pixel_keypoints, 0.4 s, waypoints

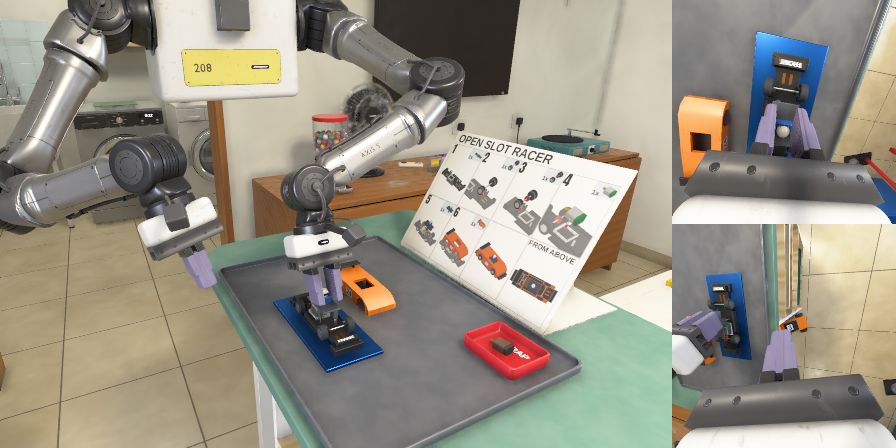R -184 76 628, 38 91 16, -78 41 -48, 0. L -17 114 729, 17 98 6, -88 18 -44, 21. Base. Camera 440, 0 -93 -36

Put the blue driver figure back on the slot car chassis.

R331462500377573502361585498 L476502504480614505499606502 B500500500
